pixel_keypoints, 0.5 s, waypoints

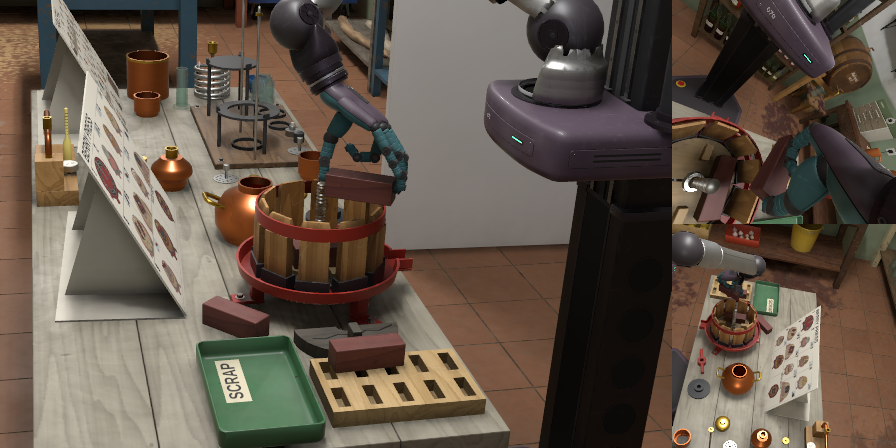R 30 -68 1626, -13 98 16, 99 15 -8, 55, tips 15 0 124, 20 32 78, 2 108 126, -13 114 119, -30 108 100. Base. Camera 799, 6 -92 -39

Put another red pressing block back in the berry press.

R476268555456386547494385563t498525500i500500501m501478501r500500500 B500500500
